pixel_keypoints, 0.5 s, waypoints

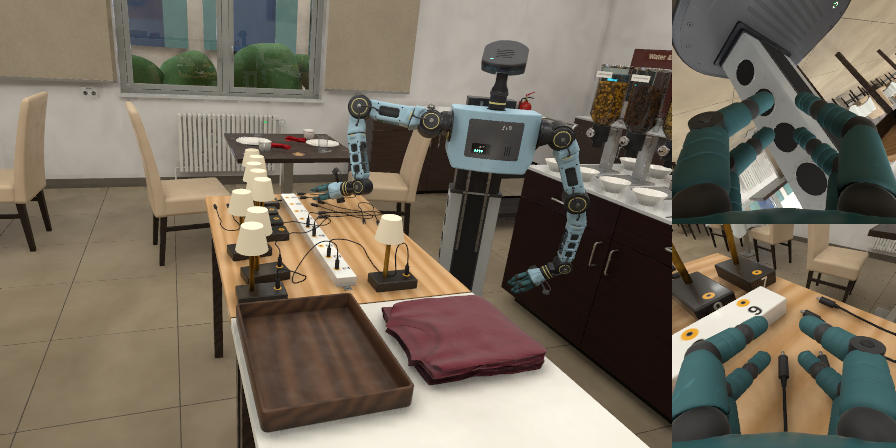R -78 -131 2016, -82 7 57, 53 -27 80, 26, tips 19 -21 131, 19 21 131, -19 21 131, -19 -21 131. L 781 275 2115, -78 47 41, -58 -33 -74, 17, tips 19 17 131, 19 -17 131, -19 -16 131, -19 17 131. Base. Camera 1465, 7 -93 -36

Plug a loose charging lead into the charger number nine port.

R504458507478465508483462504t500501500i500500500m500500500r500500500 L701574500673589498677593502t500500499i500499499m500500500r500500500 B500500500
